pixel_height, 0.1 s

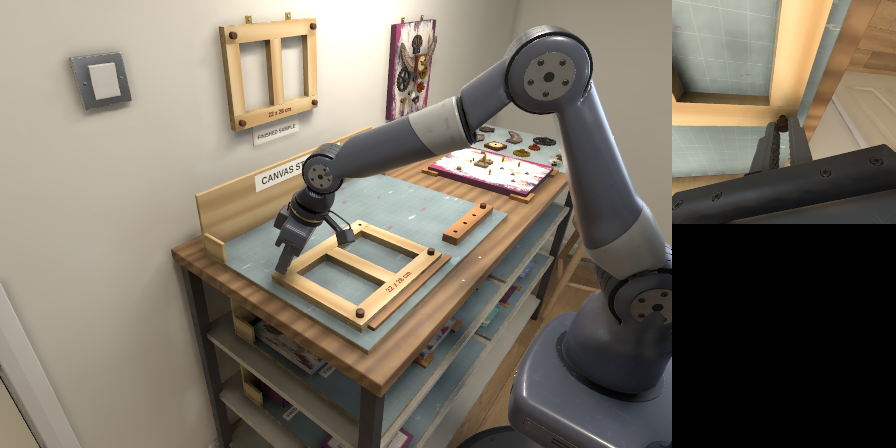R -97 481 675, -38 92 9, -26 -1 -97, 13. Base. Camera 535, 0 50 86, 100 -1 0

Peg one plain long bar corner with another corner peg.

R283264049500500500494
